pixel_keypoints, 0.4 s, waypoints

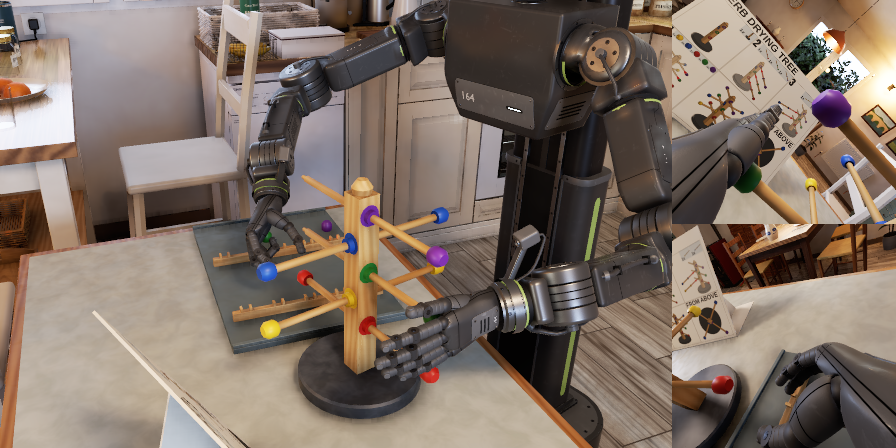R -82 54 1069, 61 72 -33, -79 51 -35, 41, tips 13 12 104, 20 66 105, 5 66 106, -8 34 54, -18 32 48. L 72 96 776, -90 -15 42, 43 -51 75, 25, tips 47 -87 62, 23 -121 81, 3 -129 86, -15 -122 82, -33 -103 71. Base. Camera 611, 0 -90 -44

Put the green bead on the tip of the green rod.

R413435525458515572428539563t500501500i500500500m500500500r500500501l500501502 L660651500566601502551638498t500500500i500500500m500500500r501501500l500500500 B500500500
